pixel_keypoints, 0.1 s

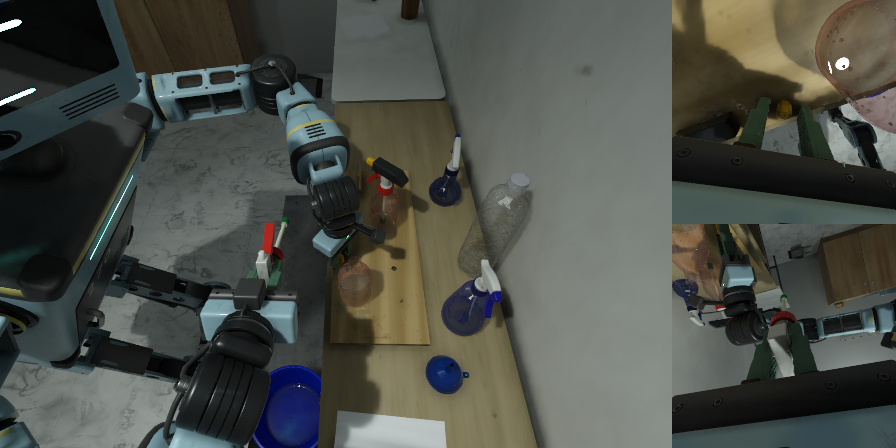R -101 68 522, 4 -49 87, -100 -2 3, 16. L 10 75 797, 5 59 81, -61 66 -44, 33. Base. Camera 720, -5 -58 -81

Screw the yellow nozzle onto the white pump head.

R412656500439566500425566499 L501502500 B500500500
